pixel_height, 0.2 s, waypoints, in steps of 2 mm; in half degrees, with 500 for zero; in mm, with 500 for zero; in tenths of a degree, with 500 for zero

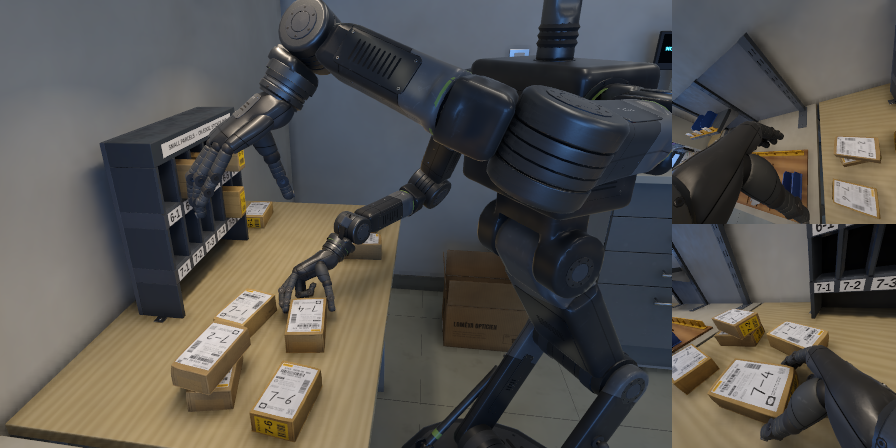R -78 577 880, -1 68 -73, -100 0 1, 87, tips 15 -5 125, 23 96 127, 6 98 125, -10 40 66, -22 39 60. L -127 209 584, 0 100 0, 94 0 33, 96, tips 15 12 123, 21 -106 124, 4 -106 125, -13 -107 122, -28 -104 102. Base. Camera 1412, -1 40 92, 100 3 0

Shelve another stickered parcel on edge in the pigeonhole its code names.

R307305417500500500501t500497500i501508498m500488500r500500500l500500500 L244196601t500500500 B500500500
